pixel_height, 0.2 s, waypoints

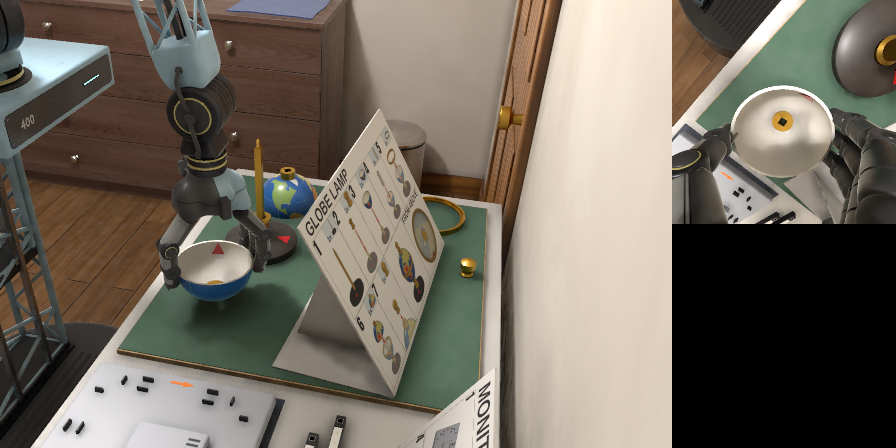R -178 649 876, 0 100 0, 84 0 54, 121, tips 0 -74 176, 30 63 178, 0 70 178, -30 63 178. Base. Camera 745, 2 54 84, 100 -3 0

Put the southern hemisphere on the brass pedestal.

R213250119500514500484t500516501i500491500m500488501r500491500
